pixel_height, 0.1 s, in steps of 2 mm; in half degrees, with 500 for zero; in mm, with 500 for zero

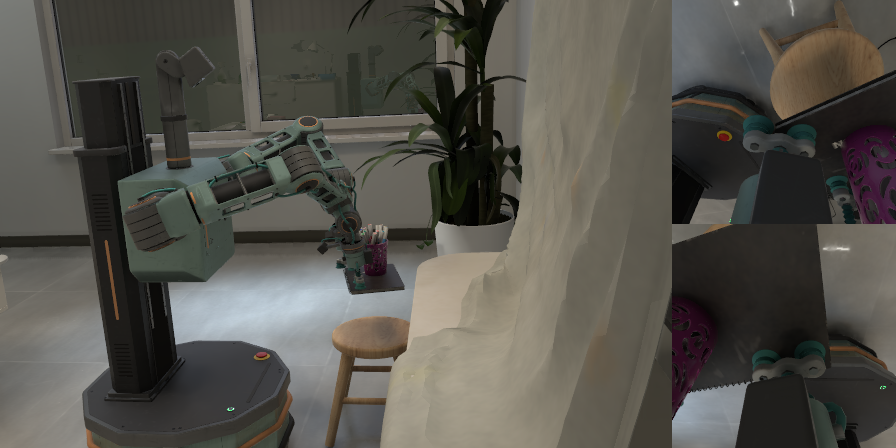R 29 641 1849, 12 99 6, 9 5 -100, 0. L -5 640 2006, 6 100 -2, 77 -6 -64, 0. Camera 1114, -1 24 97, 100 6 0

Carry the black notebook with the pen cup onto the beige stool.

R360300211500498498500 L346282212501499501500
